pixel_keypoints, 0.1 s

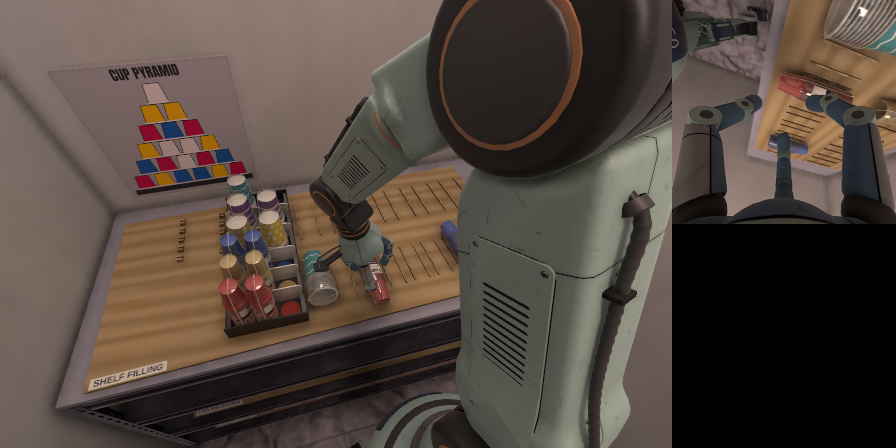R 75 102 661, 28 63 73, -5 -75 66, 57, tips 0 -37 147, 31 18 146, -32 18 147. Base. Camera 737, 0 -66 -75

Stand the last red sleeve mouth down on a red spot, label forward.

R519536570542606535533564551t500500500i500500500m500501500 B500500500
